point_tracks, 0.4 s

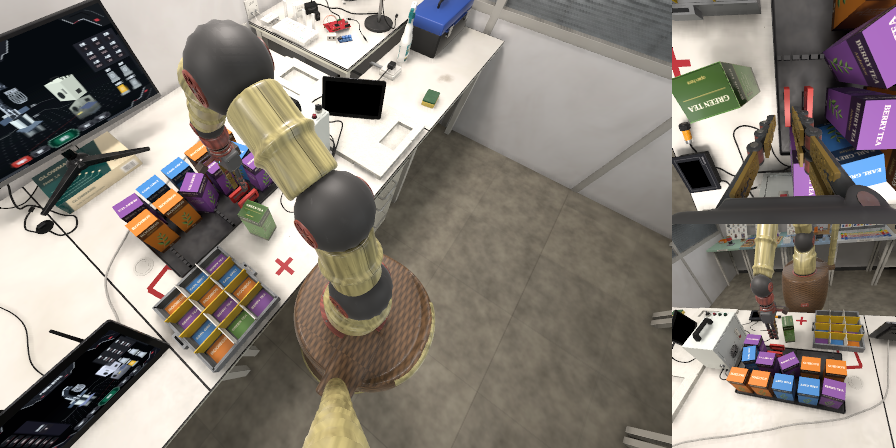R -341 -142 954, -1 45 89, -79 -55 26, 26. Base. Camera 955, 0 -45 -89
0: (227.2, 160.9, 0.847)
1: (243.4, 186.4, 0.948)
2: (234.4, 179.9, 0.960)
base: (0.000, 0.000, 0.000)

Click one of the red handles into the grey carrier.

0: (235.9, 162.3, 0.899)
1: (250.7, 186.1, 1.001)
2: (242.0, 179.8, 1.013)
